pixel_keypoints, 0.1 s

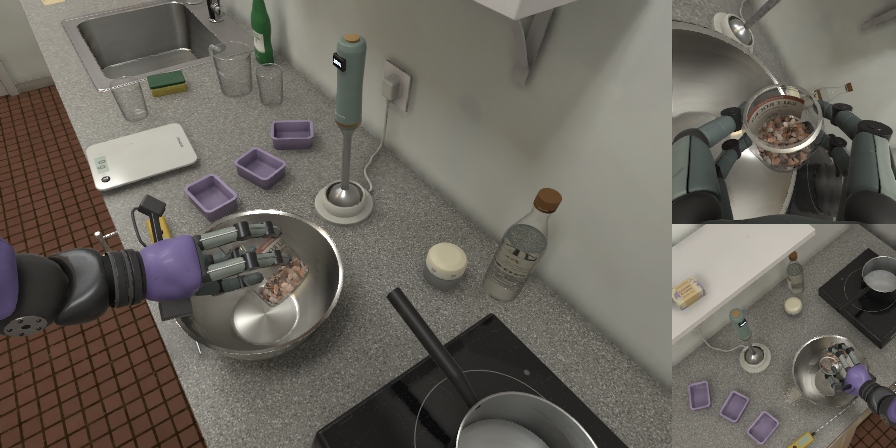R -94 41 550, 79 -10 60, 54 -37 -76, 58, tips 19 -37 146, 18 37 146, -18 40 146, -18 -41 146. Camera 1432, 2 -67 -75

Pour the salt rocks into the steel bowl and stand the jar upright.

R333568500420565487437526517t500525494i500461486m500460488r500540489
